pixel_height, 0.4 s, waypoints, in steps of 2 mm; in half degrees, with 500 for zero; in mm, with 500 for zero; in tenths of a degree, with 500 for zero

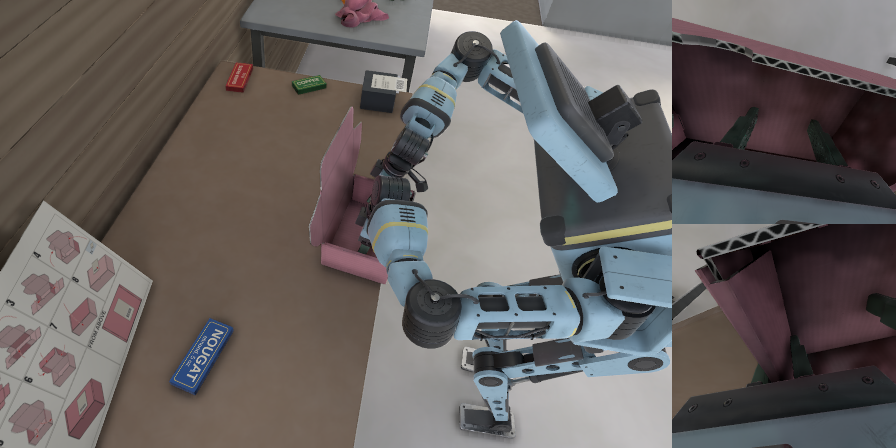R 161 952 901, -31 95 8, -32 -2 -95, 19. L 133 966 746, -17 98 6, -32 0 -95, 70. Base. Camera 1762, 5 77 64, 100 -6 0

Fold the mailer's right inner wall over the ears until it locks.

R372198398501499499490 L362247389499500499501 B500500500
